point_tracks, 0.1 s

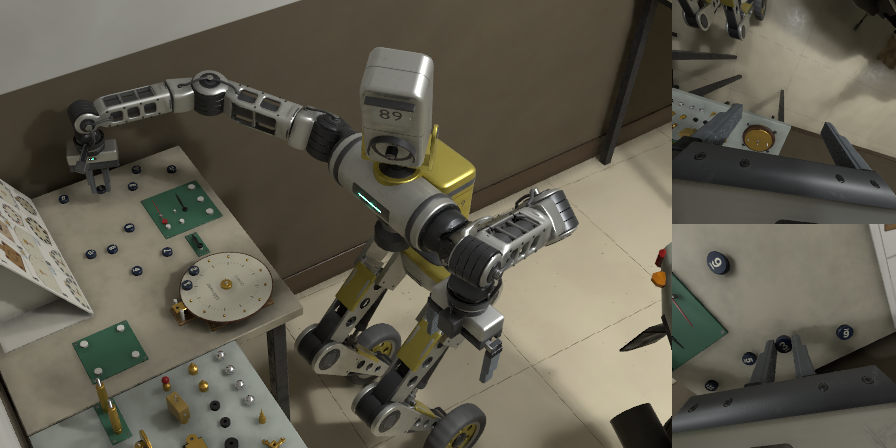R -561 -89 2104, -1 71 70, -98 14 -15, 22. L 197 201 1410, -1 71 70, 62 55 -55, 110. Base. Camera 1469, 1 -71 -70
0: (90.2, 146.7, 2.020)
1: (108.7, 184.3, 2.108)
2: (90.7, 186.7, 2.101)
10: (466.9, 300.4, 1.326)
11: (487.7, 375.5, 1.374)
12: (430.6, 324.0, 1.446)
base: (0.000, 0.000, 0.000)

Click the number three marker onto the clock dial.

0: (100.6, 143.9, 1.976)
1: (114.2, 183.8, 2.060)
2: (105.6, 183.4, 2.061)
10: (467.3, 300.4, 1.326)
11: (487.9, 375.5, 1.374)
12: (430.9, 324.0, 1.446)
